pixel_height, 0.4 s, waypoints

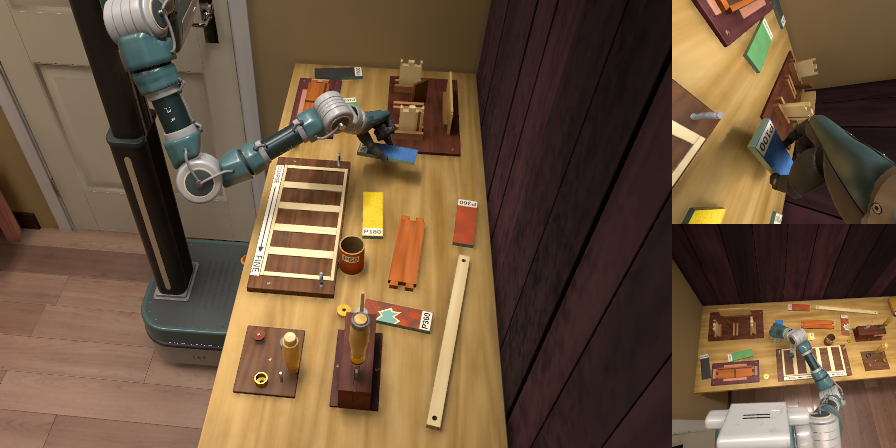R 124 1014 1176, 56 81 -17, 29 0 96, 26, tips 13 19 124, 15 75 126, 6 45 63, -10 43 56, -22 41 51. Base. Camera 1094, 0 74 68, 100 0 0

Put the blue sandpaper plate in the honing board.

R339152091497482501486t501521496i502479495m500500500r500500500l500500500
